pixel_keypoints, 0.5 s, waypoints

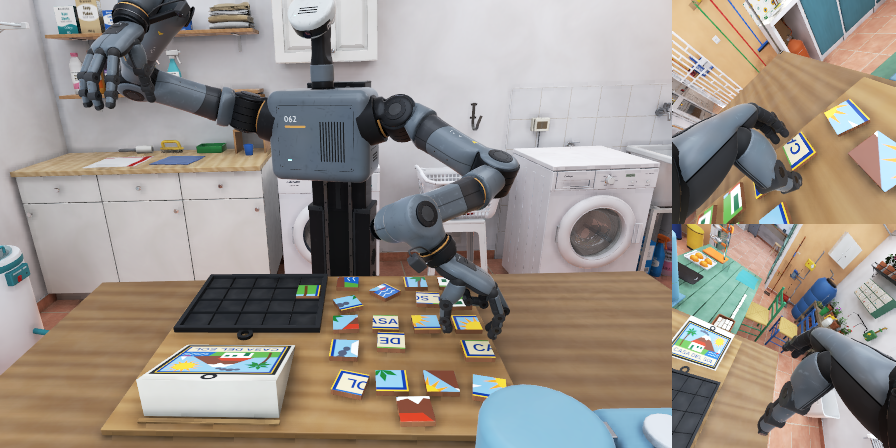R -379 -230 808, 3 94 34, -30 33 -90, 96, tips 17 -13 122, 29 106 123, 6 107 125, -18 107 121. L 234 180 773, 2 94 34, -99 -2 13, 57, tips 17 -10 123, 27 -83 125, 6 -83 125, -13 -41 66. Base. Camera 497, -3 -94 -34

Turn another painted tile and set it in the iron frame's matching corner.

R280204499i500500500m500500500r500500500 L647572493617665490665665496t500500500i500500500m500499500r500500499 B500500501
